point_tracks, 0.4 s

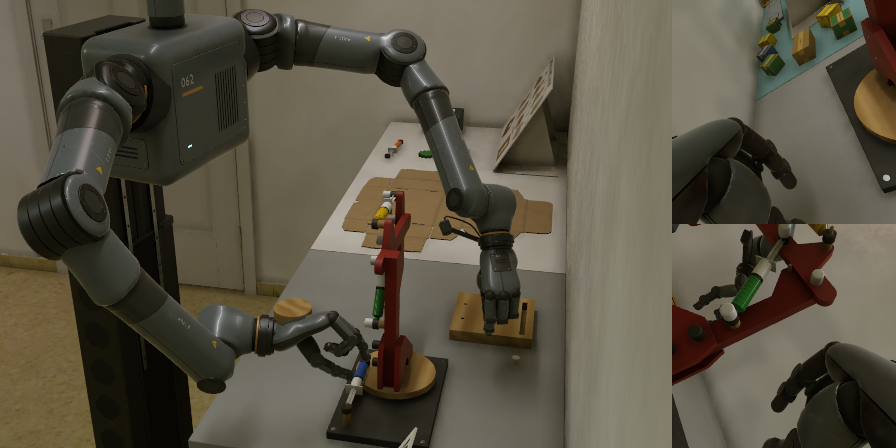R 29 221 1363, 74 67 3, 67 -74 7, 12, tips 16 27 123, 25 67 125, 6 44 75, -13 40 67. L 286 183 1580, 3 90 43, -6 -43 90, 16, tips 17 -22 123, 25 -66 125, 6 -44 75, -13 -40 66. Base. Camera 907, -1 -91 -41
0: (297.4, 311.5, 1.360)
1: (346.7, 369.4, 1.362)
2: (360.1, 354.2, 1.365)
3: (0.016, 0.027, 0.123)
4: (0.025, 0.067, 0.125)
5: (0.006, 0.044, 0.075)
6: (-0.013, 0.040, 0.067)
10: (493.4, 264.6, 1.529)
11: (488.1, 316.9, 1.596)
12: (492.5, 327.2, 1.564)
13: (0.017, -0.022, 0.123)
14: (0.025, -0.066, 0.125)
15: (0.006, -0.044, 0.075)
16: (-0.013, -0.040, 0.066)
base: (0.000, 0.000, 0.000)

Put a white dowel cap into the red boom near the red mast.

0: (305.0, 320.1, 1.336)
1: (350.7, 380.3, 1.350)
2: (365.3, 365.7, 1.352)
3: (0.016, 0.026, 0.123)
5: (0.006, 0.044, 0.074)
10: (510.2, 271.8, 1.540)
11: (504.0, 325.1, 1.603)
12: (509.4, 332.9, 1.577)
13: (0.017, -0.031, 0.122)
14: (0.024, -0.060, 0.123)
15: (0.006, -0.044, 0.073)
16: (-0.013, -0.040, 0.065)
